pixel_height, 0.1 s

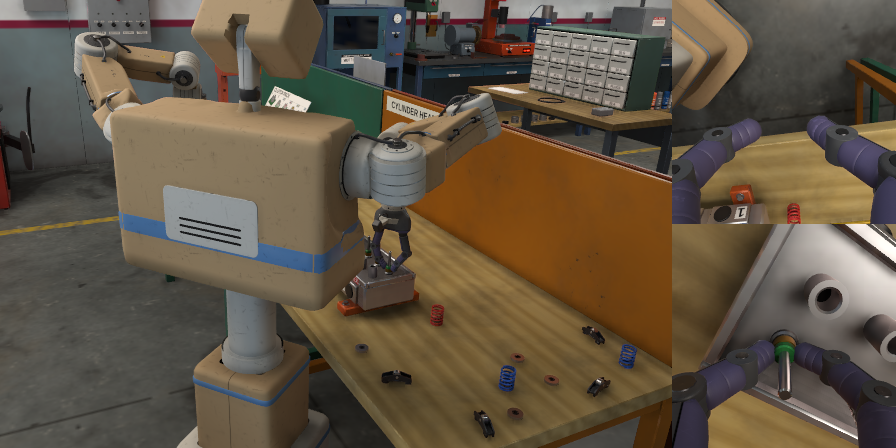R 146 641 1362, -1 100 0, -82 0 57, 10, tips 0 -13 146, 0 13 146. L -359 519 1549, 0 100 0, -34 0 94, 30, tips 0 23 146, 0 -23 147. Base. Camera 750, 1 37 93, 100 -3 0

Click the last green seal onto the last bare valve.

R388264108500500500490t500508497i500488496 L193186230500500500501i500500500 B500500500
